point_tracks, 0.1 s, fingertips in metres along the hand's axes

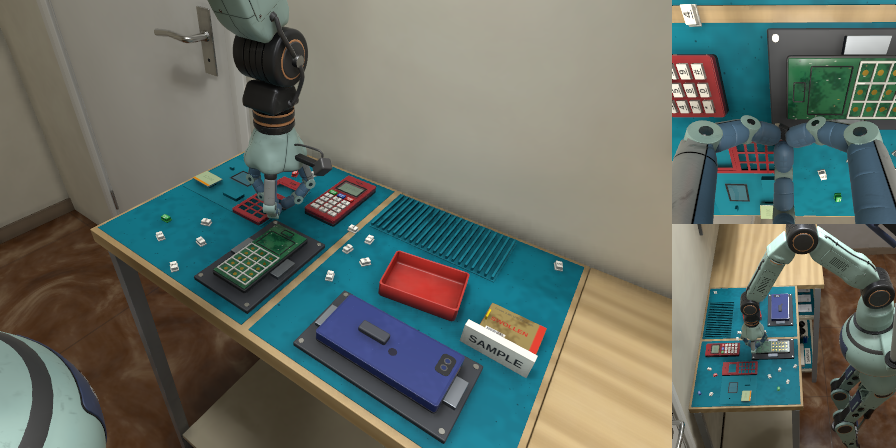R -96 -25 717, -4 78 62, -91 22 -35, 6, tips 0 -12 132, 9 6 131, -9 5 131. Base. Camera 471, 4 -79 -61
0: (274.3, 143.2, 0.643)
1: (284.7, 206.3, 0.722)
2: (270.0, 209.5, 0.713)
3 thumb: (0.000, -0.012, 0.132)
4 index: (0.009, 0.006, 0.131)
5 middle: (-0.009, 0.005, 0.131)
base: (0.000, 0.000, 0.000)

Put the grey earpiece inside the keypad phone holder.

0: (282.9, 158.8, 0.631)
1: (291.9, 221.8, 0.708)
2: (278.9, 224.9, 0.700)
3 thumb: (0.000, -0.010, 0.131)
4 index: (0.008, 0.004, 0.130)
5 middle: (-0.007, 0.004, 0.130)
